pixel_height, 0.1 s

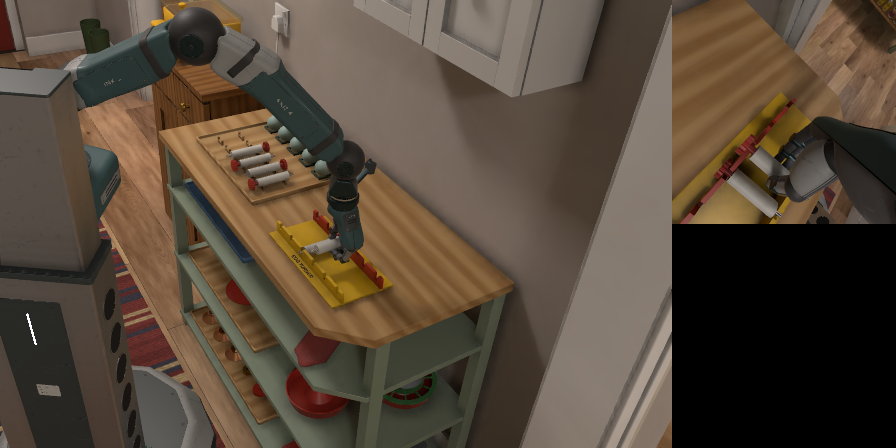R 53 910 1182, -31 80 51, 42 60 -68, 17, tips 15 28 124, 21 60 125, 4 60 125. Base. Camera 976, 3 59 81, 100 -6 0

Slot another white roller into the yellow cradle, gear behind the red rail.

R336244064500500500485t501515496i499489496m500495498 B500500500
